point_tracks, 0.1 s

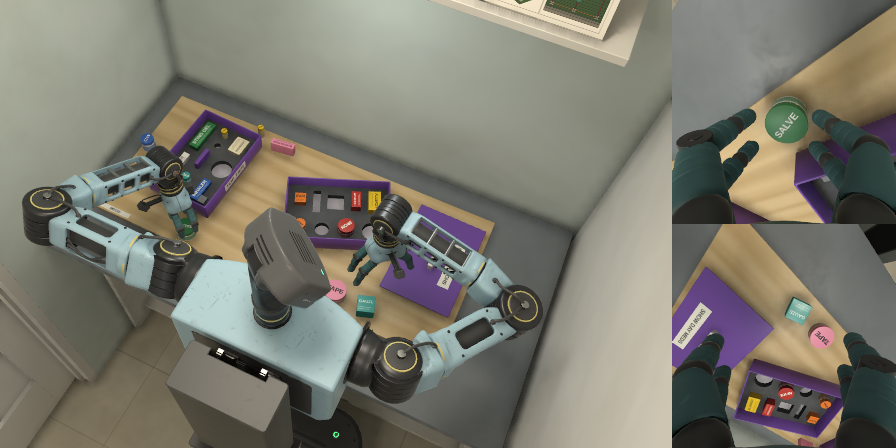R 104 97 1526, -3 52 86, -94 26 -19, 112, tips 19 -66 131, 19 66 131, -19 66 131, -19 -66 131. L -395 -7 1722, 2 60 80, -48 -69 54, 53, tips 18 34 131, 19 -35 131, -19 -35 131, -19 35 131. Base. Camera 1555, 3 -51 -86
0: (385.4, 239.6, 1.424)
1: (406.8, 257.6, 1.539)
2: (353.3, 273.5, 1.514)
3: (0.019, -0.066, 0.131)
4: (0.019, 0.066, 0.131)
5: (-0.019, 0.066, 0.131)
6: (-0.019, -0.066, 0.131)
10: (172.1, 190.7, 1.626)
11: (177.3, 210.7, 1.741)
12: (187.4, 230.3, 1.702)
13: (0.018, 0.034, 0.131)
14: (0.019, -0.035, 0.131)
15: (-0.019, -0.035, 0.131)
16: (-0.019, 0.035, 0.131)
base: (0.000, 0.000, 0.000)

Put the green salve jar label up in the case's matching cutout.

0: (385.4, 239.6, 1.424)
1: (406.8, 257.5, 1.539)
2: (353.3, 273.4, 1.514)
10: (172.7, 192.8, 1.632)
11: (177.9, 212.6, 1.747)
12: (188.0, 232.2, 1.708)
13: (0.018, 0.035, 0.131)
16: (-0.019, 0.034, 0.131)
